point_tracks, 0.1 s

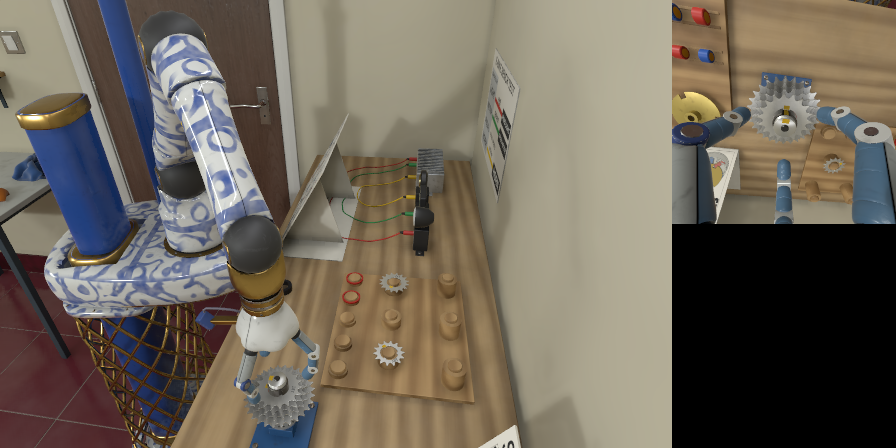R -97 235 697, 4 83 55, 53 -48 69, 84, tips 0 -50 147, 43 25 147, -43 25 147. Base. Camera 1553, -3 -84 -55
0: (265.0, 316.5, 0.631)
1: (253.0, 394.9, 0.661)
2: (294.0, 348.0, 0.733)
3: (0.000, -0.050, 0.147)
4: (0.043, 0.025, 0.147)
5: (-0.043, 0.025, 0.147)
base: (0.000, 0.000, 0.000)

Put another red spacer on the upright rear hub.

0: (264.8, 315.3, 0.629)
1: (252.6, 393.9, 0.660)
2: (293.9, 346.8, 0.732)
3: (0.000, -0.051, 0.147)
